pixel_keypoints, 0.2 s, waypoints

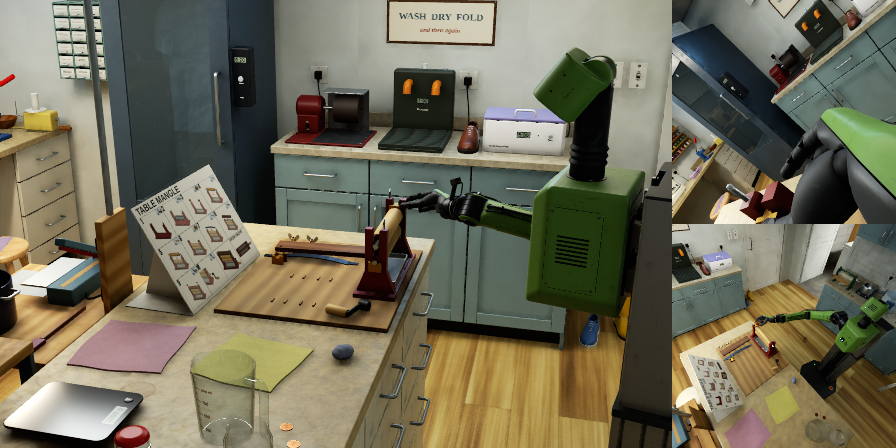R 196 -60 2246, -95 11 30, 25 -29 92, 26, tips 14 18 124, 15 75 125, 6 43 74, -10 40 66. Base. Camera 889, -1 -94 -34

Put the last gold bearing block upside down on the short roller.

R615458499571469497574462500t500500500i500500500m500500500r500500500 B500500500
